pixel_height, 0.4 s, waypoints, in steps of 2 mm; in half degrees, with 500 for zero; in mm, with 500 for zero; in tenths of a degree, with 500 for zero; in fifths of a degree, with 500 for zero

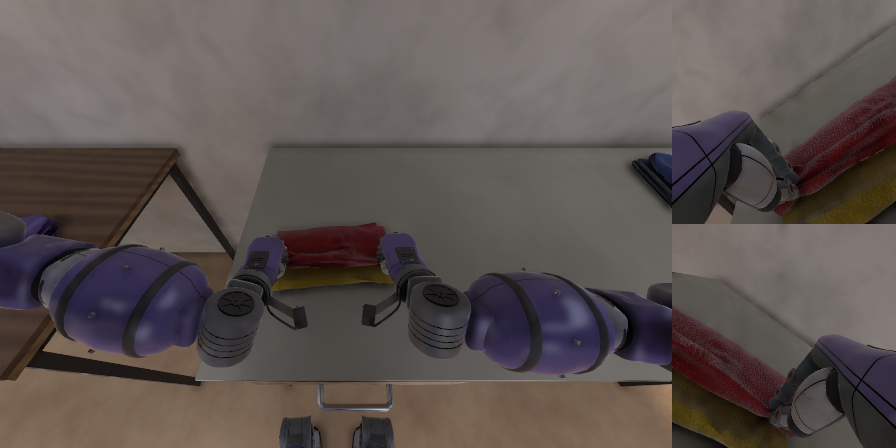R 106 440 249, -2 93 36, -3 -36 93, 0, tips 15 39 125, 22 51 126, 3 49 125, -12 47 122. L -120 440 241, -1 94 35, 3 35 -93, 0, tips 17 -40 125, 22 -54 126, 7 -49 125, -13 -47 121. Base. Head 0 52. Camera 1263, 0 78 62, 100 0 0

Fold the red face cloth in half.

R382263408498500500500t506541476i495473485m502488493r500500500 L280267408499500500500t504460476i497526486m498511493r500500500 B500500500
